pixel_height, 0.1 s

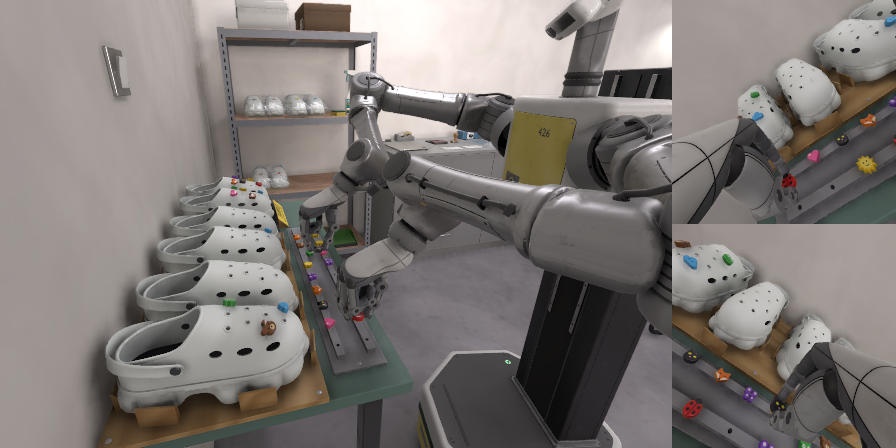R -47 358 718, -5 100 1, -97 -5 -23, 7, tips 16 34 134, 17 66 135, 7 48 74, -11 44 65. L 37 370 481, -6 100 1, 96 5 28, 7, tips 16 -34 134, 17 -68 135, 7 -47 73, -11 -43 65. Camera 430, 0 39 92, 100 1 0

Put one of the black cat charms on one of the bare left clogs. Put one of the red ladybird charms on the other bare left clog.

R301231096502501505493t501513497i502488496m500500497r500501498 L341296081501500509493t501491498i501510497m500500497r500499497
